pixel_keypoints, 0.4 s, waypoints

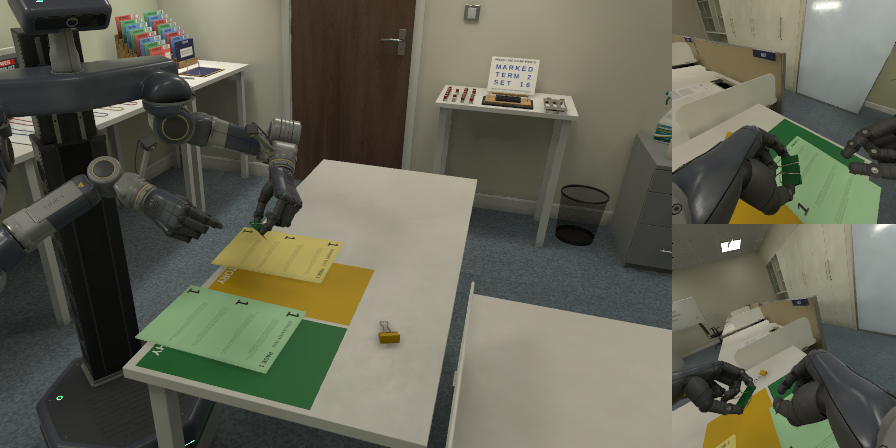R -252 -2 1119, 77 35 54, 45 31 -84, 0, tips 15 37 124, 16 57 125, 7 44 75, -10 40 66, -21 39 60. L -162 5 1168, -50 87 2, -62 -37 69, 13, tips 11 -26 123, 21 -68 125, 7 -41 89, -11 -39 89, -22 -42 50. Base. Camera 1490, 3 -89 -45

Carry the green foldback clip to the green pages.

R328464503381495503383500503t500500500i500500500m500500499r500500500l500501499 L455431503425499499430504507t508471490i498529488m499497504r500500500l500500500 B501503499
